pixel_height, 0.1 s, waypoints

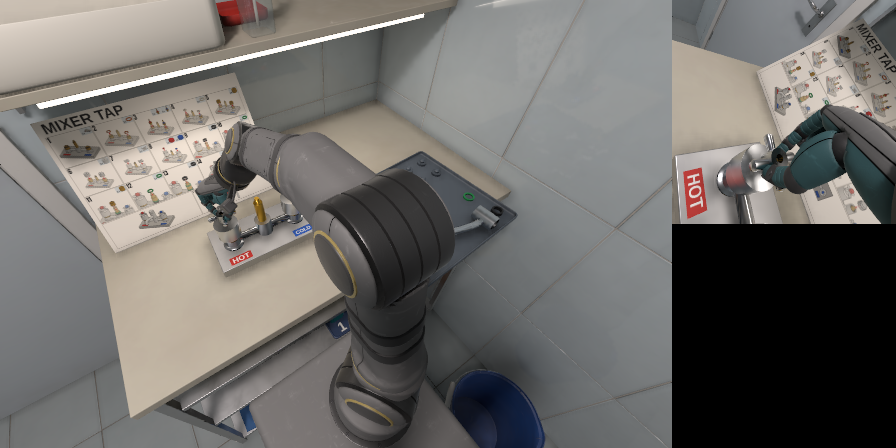R -237 467 420, -1 100 1, -93 -1 36, 8, tips 14 26 104, 13 54 105, 5 37 52. Base. Head -34 50. Camera 592, 0 76 64, 100 0 0

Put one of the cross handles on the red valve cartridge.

R222215121500500500492t502514496i502486495m500500500 B500500500 E499500
